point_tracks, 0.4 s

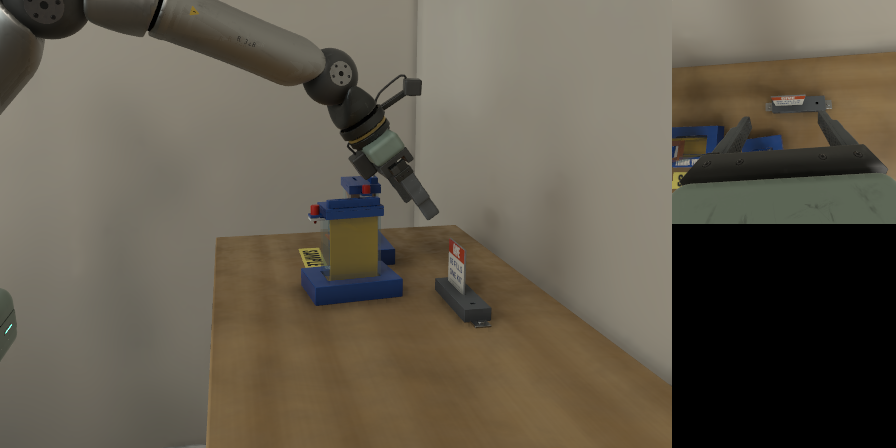R 120 -34 1012, 57 75 32, 20 26 -95, 96. Camera 371, -1 -97 -24
0: (370.9, 135.5, 0.973)
1: (404.6, 191.6, 1.067)
2: (429.0, 209.4, 0.957)

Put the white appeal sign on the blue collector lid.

0: (403.8, 165.6, 0.991)
1: (430.9, 223.5, 1.081)
2: (454.7, 243.2, 0.970)
